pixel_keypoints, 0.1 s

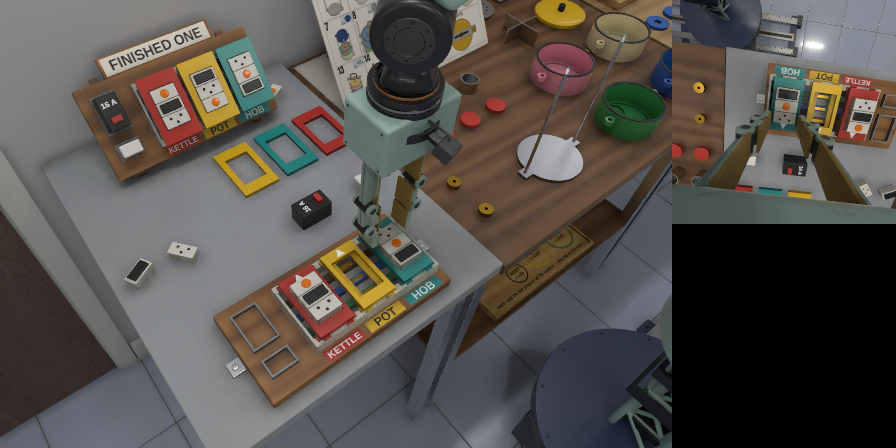R 76 -5 837, -2 61 79, -80 47 -38, 52. Base. Camera 747, 1 -61 -79

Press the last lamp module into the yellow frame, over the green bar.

R548364499562442494521463503 B500500500
